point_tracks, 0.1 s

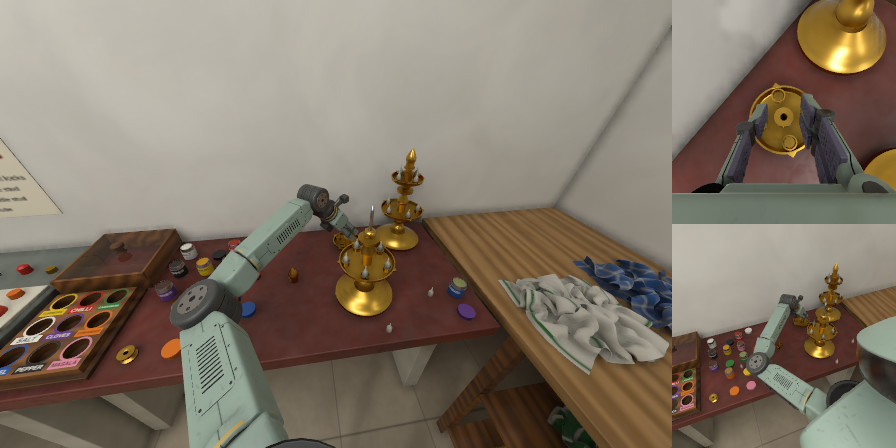R 41 26 829, 43 41 81, 70 41 -58, 41. Base. Camera 567, 0 -82 -58
0: (331.7, 216.0, 0.732)
1: (340.1, 226.6, 0.847)
2: (352.2, 233.7, 0.811)
base: (0.000, 0.000, 0.000)

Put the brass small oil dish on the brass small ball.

0: (331.5, 219.8, 0.741)
1: (339.7, 229.8, 0.855)
2: (351.7, 236.9, 0.820)
